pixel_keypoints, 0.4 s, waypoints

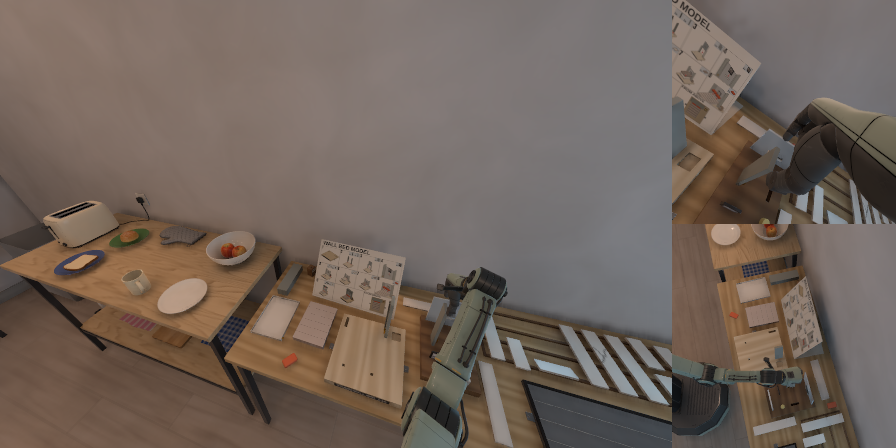R 406 283 809, -1 84 54, 30 -52 80, 40, tips 19 15 148, 20 97 150, 8 52 89, -14 48 80. Base. Head 31 33. Camera 957, 0 -84 -55

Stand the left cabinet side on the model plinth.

R616593531608638524607614533t500500500i500500500m500500500r500500500 B500500500 E500501
